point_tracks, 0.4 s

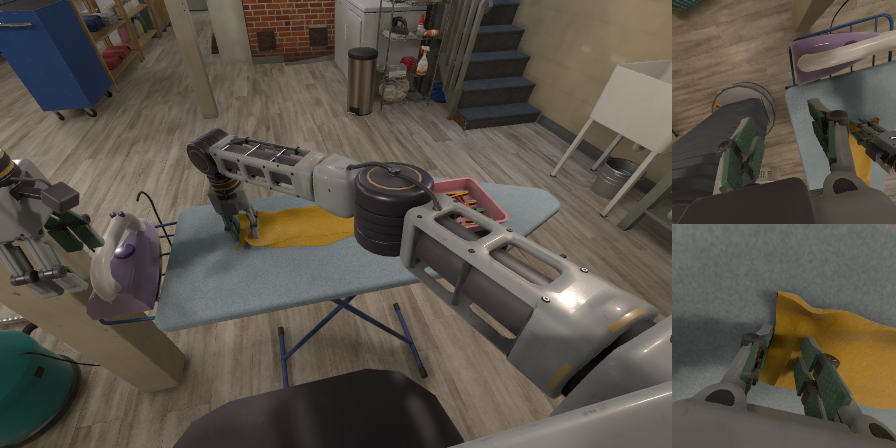R -238 13 757, 6 70 71, 99 -15 6, 39. L -382 55 418, 0 70 72, -26 -69 67, 70. Camera 1447, 0 -71 -71
0: (229.5, 192.6, 0.672)
1: (232.9, 229.8, 0.755)
2: (255.4, 226.4, 0.759)
10: (2.5, 198.1, 0.332)
11: (81.1, 238.4, 0.448)
12: (58.6, 287.5, 0.387)

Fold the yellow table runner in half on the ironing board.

0: (232.4, 193.5, 0.676)
1: (240.3, 229.9, 0.761)
2: (256.4, 227.1, 0.762)
10: (3.1, 197.9, 0.332)
11: (81.4, 238.3, 0.448)
12: (59.0, 287.3, 0.387)
